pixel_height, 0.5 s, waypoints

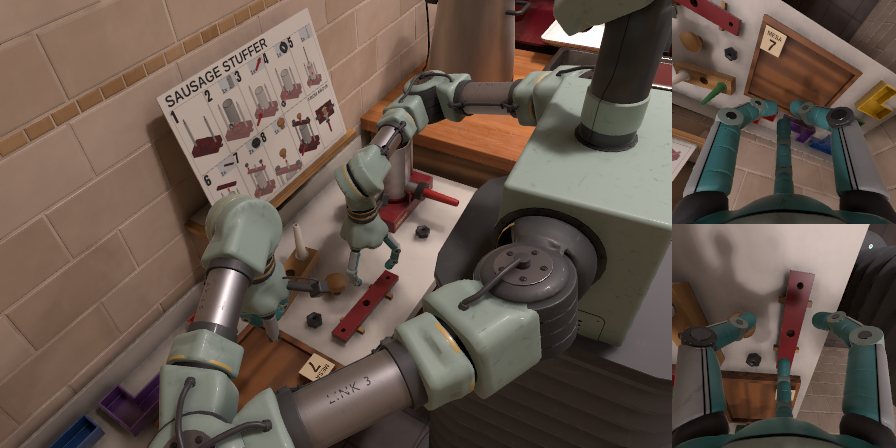R -13 819 753, 1 100 2, 51 1 -86, 72, tips 0 -44 147, 38 22 147, -38 22 146. L -174 665 504, -7 99 13, 34 15 -93, 17, tips 0 17 146, 14 -9 146, -14 -8 146. Base. Camera 921, -7 68 73, 100 10 0

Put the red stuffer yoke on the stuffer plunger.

R368292065497456500501t500500500i500500500m500500500 L267320256500500500499t500499500i500500500m500500500 B500500500
